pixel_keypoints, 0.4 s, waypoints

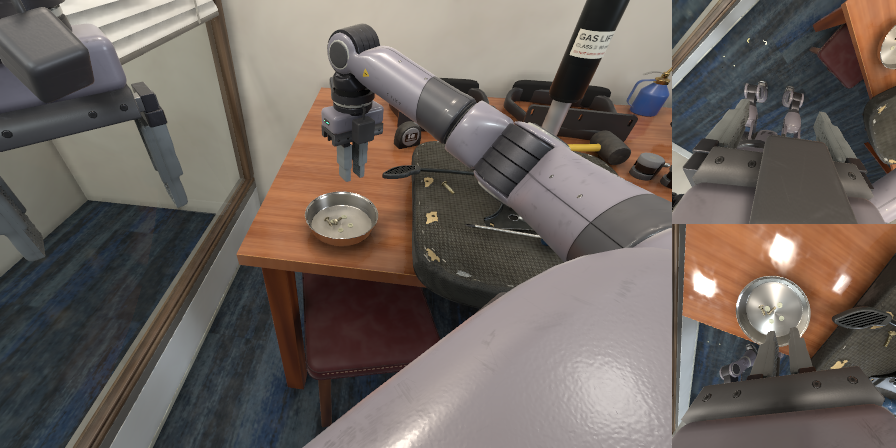R 30 -100 642, 2 75 66, 88 -32 34, 18. L -182 -11 272, 0 74 67, 81 -39 44, 94. Camera 493, 0 -75 -67

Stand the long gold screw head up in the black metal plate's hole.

R610314511589411511605404509 L177233500
